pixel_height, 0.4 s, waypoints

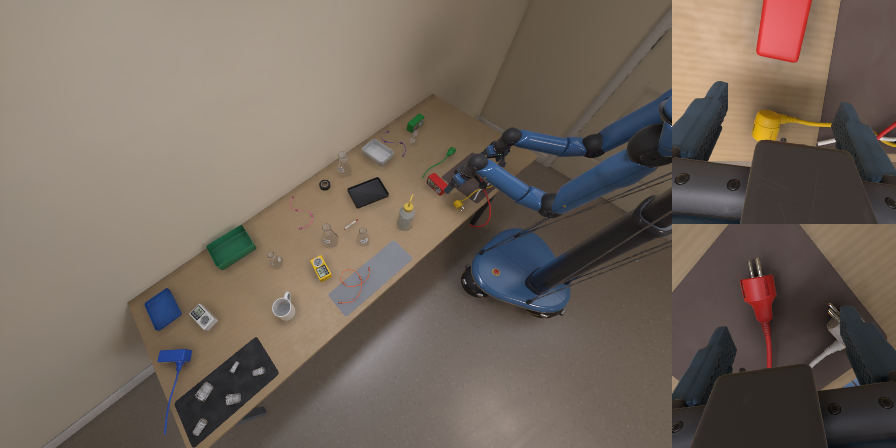R 682 1168 990, -3 96 27, 99 -1 12, 94. L 481 1142 823, -8 97 23, 84 -6 55, 94. Base. Camera 1257, -8 87 48, 100 9 0

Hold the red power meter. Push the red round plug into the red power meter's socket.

R481162082499504500500 L450185109499512508500 B500500500
